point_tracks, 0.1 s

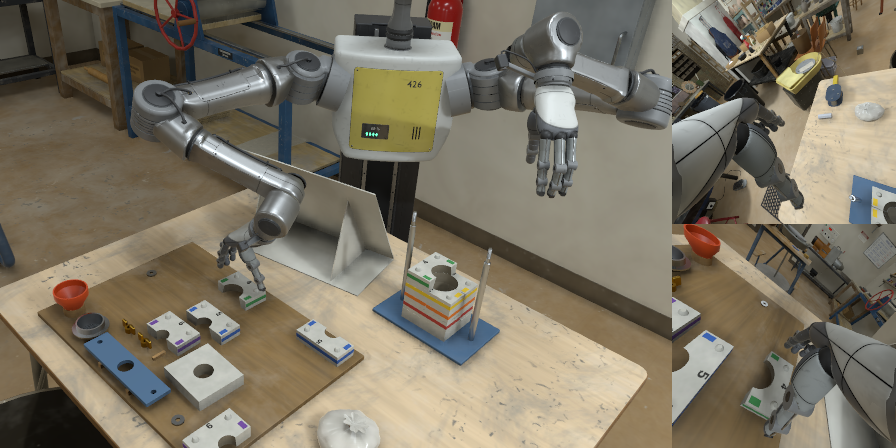R -219 117 1462, -5 85 53, -71 -40 58, 104, tips 8 -14 131, 25 117 133, 7 116 133, -11 118 129. L 353 -92 1118, -5 85 53, -2 -53 85, 104, tips 9 10 133, 25 -112 135, 6 -113 135, -11 -113 131. Base. Camera 953, 6 -85 -52
0: (238.0, 230.0, 1.399)
1: (256.8, 286.2, 1.426)
2: (223.6, 262.3, 1.499)
3: (0.008, -0.014, 0.131)
4: (0.025, 0.117, 0.133)
5: (0.007, 0.116, 0.133)
6: (-0.011, 0.118, 0.129)
10: (551.3, 106.6, 1.055)
11: (525.9, 155.7, 1.170)
12: (545.8, 187.9, 1.065)
13: (0.009, 0.010, 0.133)
14: (0.025, -0.112, 0.135)
15: (0.006, -0.113, 0.135)
16: (-0.011, -0.113, 0.131)
base: (0.000, 0.000, 0.000)

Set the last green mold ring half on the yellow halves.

0: (237.1, 232.7, 1.404)
1: (255.5, 288.9, 1.431)
2: (222.4, 264.8, 1.503)
3: (0.008, -0.015, 0.131)
4: (0.025, 0.116, 0.133)
5: (0.007, 0.116, 0.134)
10: (551.7, 107.2, 1.054)
11: (526.3, 156.1, 1.170)
12: (546.3, 188.5, 1.065)
